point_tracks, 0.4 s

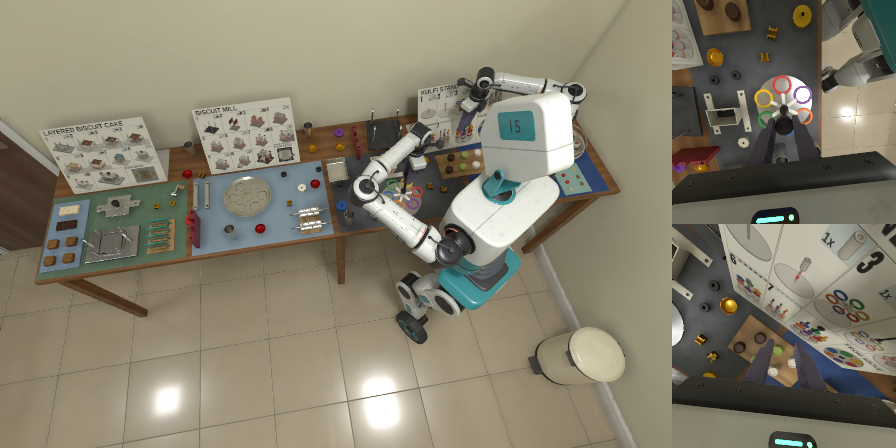R 567 -434 1566, 2 45 89, 76 -59 28, 38. L 289 -189 1425, 2 45 89, 22 87 -44, 30. Base. Camera 2175, -2 -45 -89
0: (472.2, 104.6, 1.459)
1: (458.9, 128.2, 1.558)
2: (467.5, 121.5, 1.574)
10: (411.9, 157.7, 1.317)
11: (408.7, 181.0, 1.414)
12: (404.9, 170.9, 1.436)
base: (0.000, 0.000, 0.000)

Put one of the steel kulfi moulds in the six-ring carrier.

0: (472.0, 104.5, 1.459)
1: (458.7, 128.2, 1.558)
2: (467.3, 121.5, 1.574)
10: (411.1, 159.5, 1.328)
11: (403.5, 181.0, 1.428)
12: (408.5, 174.2, 1.442)
